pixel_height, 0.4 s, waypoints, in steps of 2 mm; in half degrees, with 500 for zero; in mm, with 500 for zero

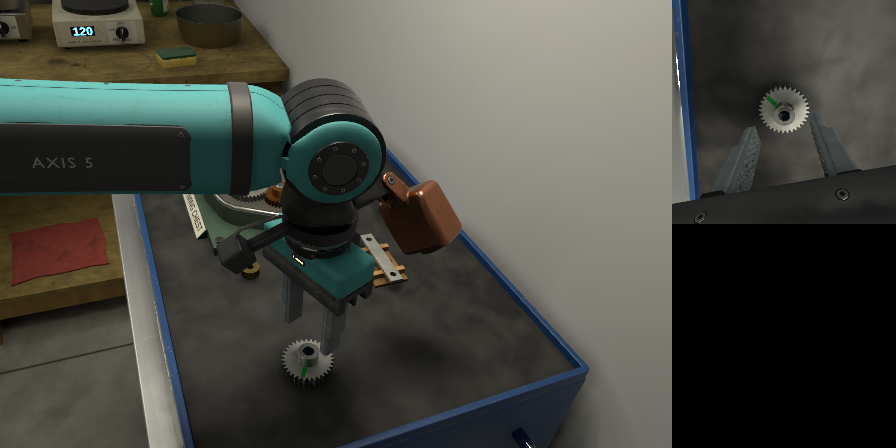R 11 442 408, 0 100 0, -70 0 72, 48. Camera 1467, 5 60 80, 100 -8 0

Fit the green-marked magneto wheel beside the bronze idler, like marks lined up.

R307350492500501500500
